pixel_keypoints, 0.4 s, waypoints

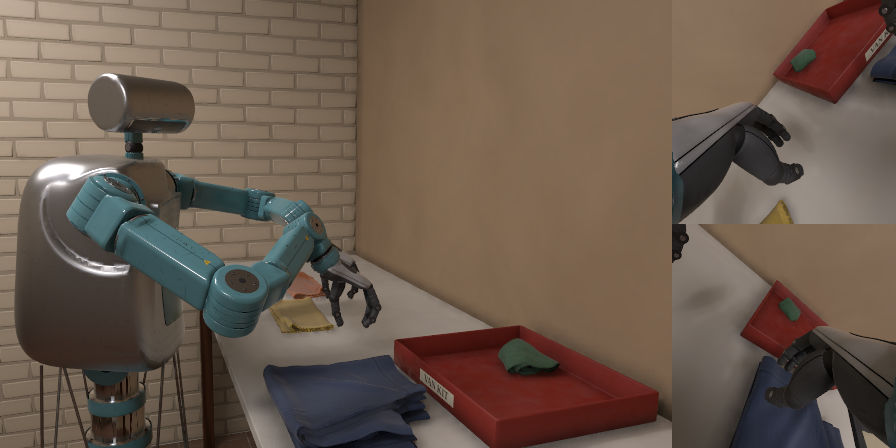R 36 207 1219, -1 99 14, 99 -1 11, 39, tips 15 20 124, 21 74 125, 4 74 125. L 10 177 1444, -1 99 14, -99 1 -11, 40, tips 15 -19 124, 21 -74 125, 4 -75 125. Base. Camera 520, 1 -99 -14

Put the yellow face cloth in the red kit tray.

R516560502502642501529641501t500500500i500501500m500500500 L503533501490602500516600501t500500500i500500500m500500500 B486612532
